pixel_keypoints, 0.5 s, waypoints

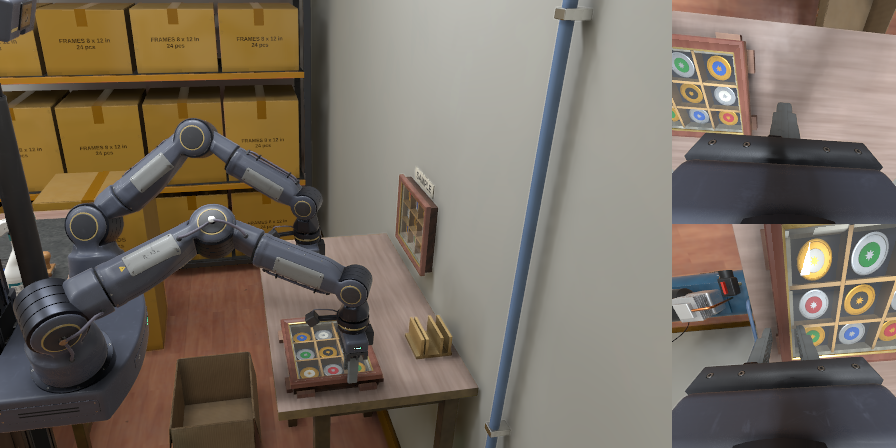R 32 326 1244, -2 90 44, -18 -43 88, 34. L -76 149 1483, -1 90 43, -18 -43 89, 0. Base. Camera 876, 1 -90 -43

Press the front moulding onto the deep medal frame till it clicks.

R502637448505724443498692457 L463510503462560518465580488 B500500500
